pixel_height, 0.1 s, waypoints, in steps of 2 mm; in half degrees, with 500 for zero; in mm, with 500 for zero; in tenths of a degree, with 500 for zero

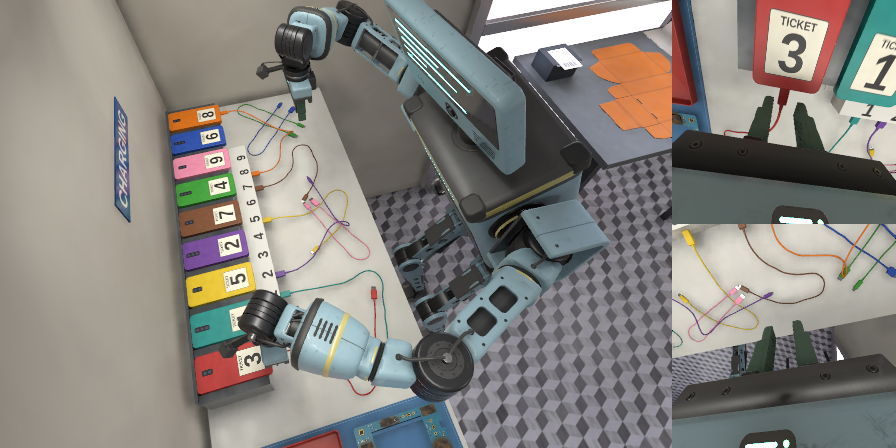R -98 761 834, 0 100 -1, -28 1 96, 23. L -128 882 226, -1 100 -2, -24 2 97, 27. Base. Camera 1857, 0 85 53, 100 0 0

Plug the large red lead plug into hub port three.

R300111548500500500500 L298331490500539499501
